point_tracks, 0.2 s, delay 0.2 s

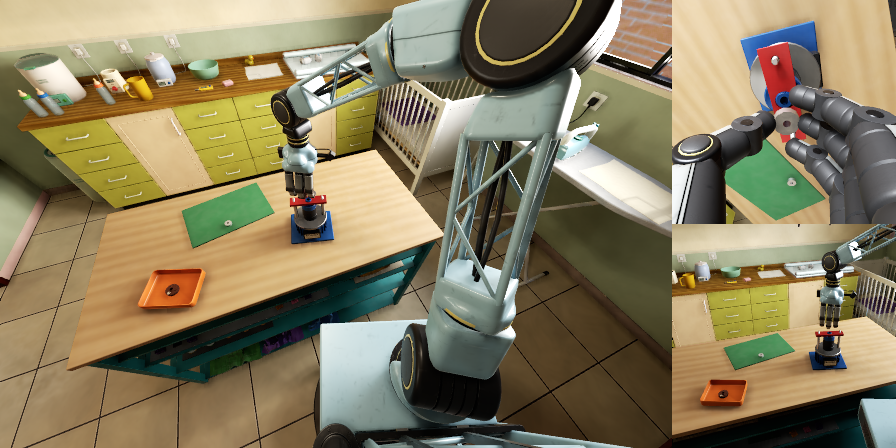R -105 -122 797, 0 60 80, -15 79 -59, 21, tips 0 -20 175, 30 13 176, 0 24 180, -30 13 176. Camera 784, 0 -61 -79
0: (299.9, 157.8, 0.701)
1: (305.3, 182.7, 0.810)
2: (302.6, 191.2, 0.785)
3: (0.000, -0.020, 0.175)
4: (0.030, 0.013, 0.176)
5: (0.000, 0.024, 0.180)
6: (-0.030, 0.013, 0.176)

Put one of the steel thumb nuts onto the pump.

0: (305.9, 158.1, 0.705)
1: (310.2, 184.4, 0.809)
2: (309.1, 189.9, 0.793)
3: (0.000, -0.012, 0.173)
4: (0.030, 0.014, 0.177)
5: (0.000, 0.009, 0.175)
